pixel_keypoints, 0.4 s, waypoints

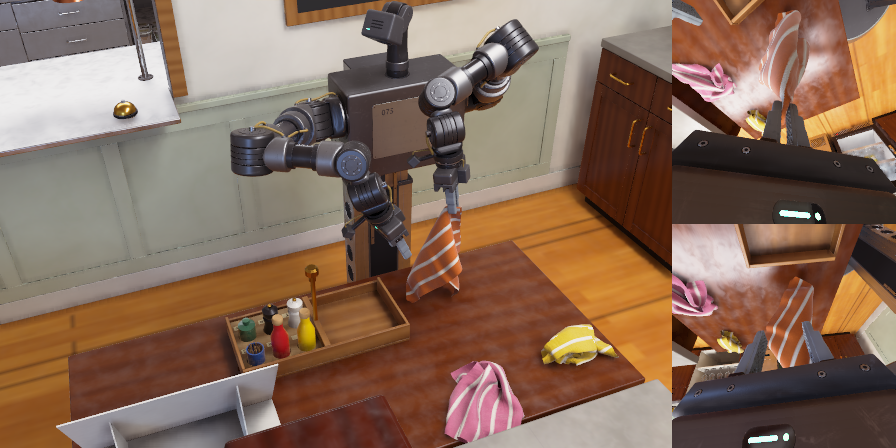R 154 56 1685, 41 61 68, -48 -49 73, 50. L 287 -42 1700, 17 84 52, 42 -54 73, 9. Base. Camera 1272, -4 -82 -57

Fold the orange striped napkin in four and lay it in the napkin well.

R544488500 L626430505630490503628497507 B500500500
